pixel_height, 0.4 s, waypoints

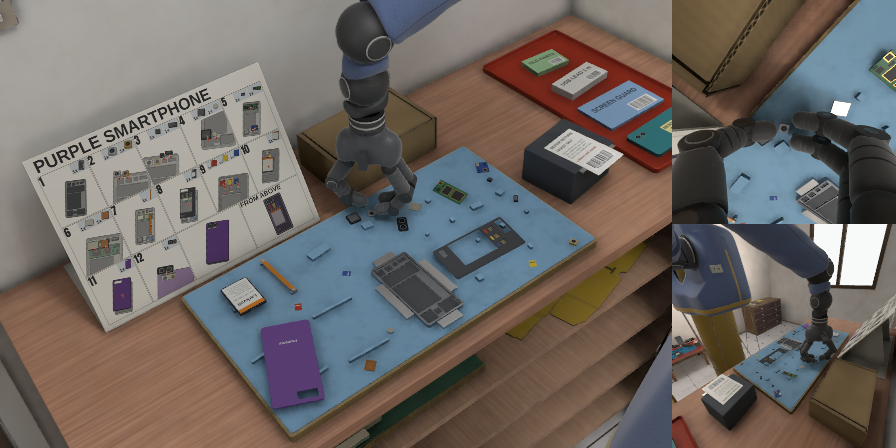R -13 999 1110, 0 100 0, 97 0 -25, 16, tips 0 -20 158, 15 19 160, -15 19 160. Camera 1034, -5 68 73, 100 8 0

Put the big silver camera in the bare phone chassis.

R372212018500500500499t500500500i500500500m500500500
